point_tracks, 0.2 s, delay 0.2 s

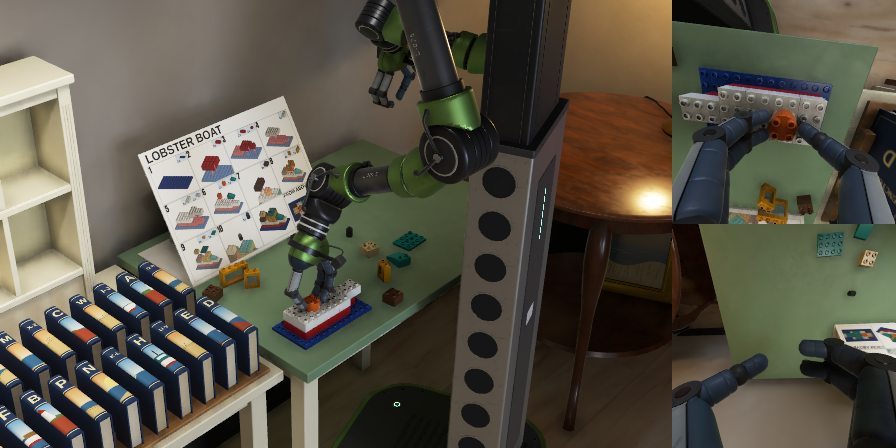R 132 -281 2360, 0 86 52, -64 39 -66, 30, tips 0 -24 130, 12 23 131, -12 23 131. L -49 146 2006, 3 85 53, -67 41 -62, 31, tips 0 24 144, 12 -23 147, -12 -24 147. Base. Camera 1967, 1 -86 -51
0: (393.7, 53.2, 2.298)
1: (398.4, 98.6, 2.376)
2: (385.4, 105.4, 2.343)
3: (0.000, -0.024, 0.130)
4: (0.012, 0.023, 0.131)
5: (-0.012, 0.023, 0.131)
10: (307.3, 246.2, 1.943)
11: (301.1, 302.9, 1.991)
12: (318.7, 291.3, 2.022)
13: (0.000, 0.024, 0.144)
14: (0.012, -0.023, 0.147)
15: (-0.012, -0.024, 0.147)
base: (0.000, 0.000, 0.000)

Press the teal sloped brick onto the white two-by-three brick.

0: (393.6, 53.3, 2.298)
1: (398.7, 98.5, 2.377)
2: (385.0, 105.7, 2.343)
3: (0.000, -0.026, 0.132)
4: (0.012, 0.025, 0.133)
5: (-0.012, 0.025, 0.133)
10: (307.2, 246.3, 1.943)
11: (298.8, 304.4, 1.987)
12: (320.7, 289.9, 2.026)
13: (0.000, 0.031, 0.145)
14: (0.012, -0.030, 0.147)
15: (-0.012, -0.029, 0.147)
